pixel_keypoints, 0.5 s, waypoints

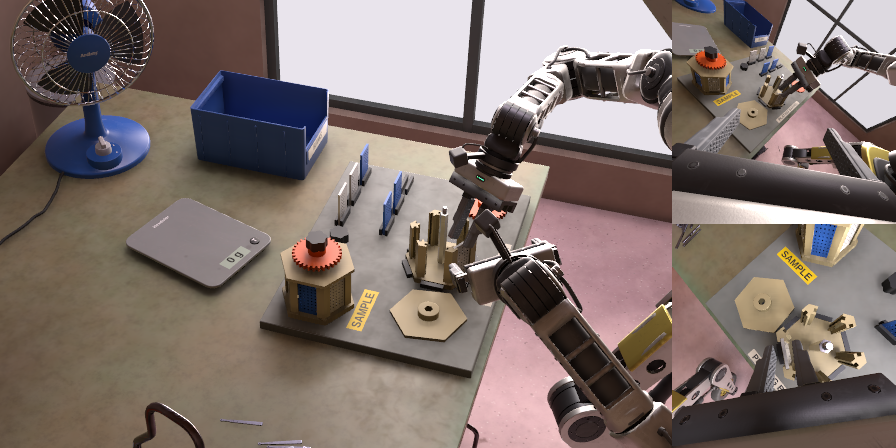R 212 20 1875, -37 88 29, -66 -47 58, 23. L 224 49 1562, -7 -16 99, 96 -29 2, 110. Base. Camera 2006, -1 -78 -63

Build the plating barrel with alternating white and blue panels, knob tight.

R628340495616449493595436490 B500500500
